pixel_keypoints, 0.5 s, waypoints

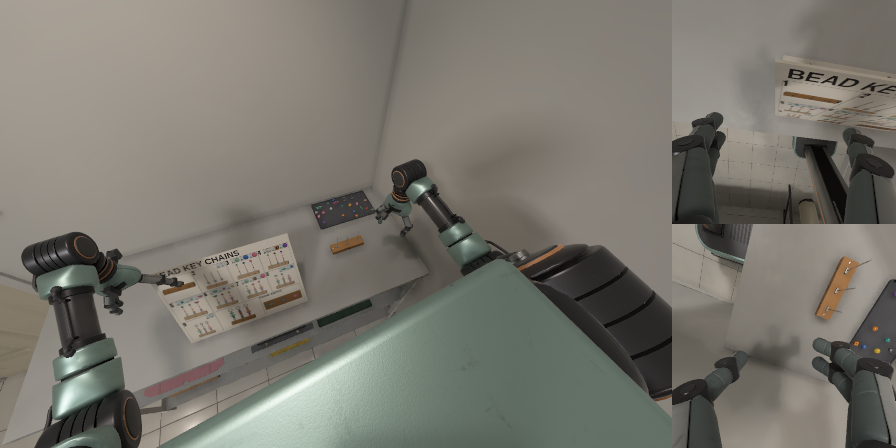R 198 4 803, 0 59 81, -71 -57 41, 71, tips 0 -49 146, 12 39 147, -12 39 147. L -512 194 611, 0 58 81, 90 -36 26, 126, tips 0 75 145, 12 -74 147, -12 -74 147. Base. Camera 1681, 0 -58 -81

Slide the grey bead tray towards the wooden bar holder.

R558439588553481584550464574t500520500i500483500m500483500 L278579500342587500282622500 B500500500
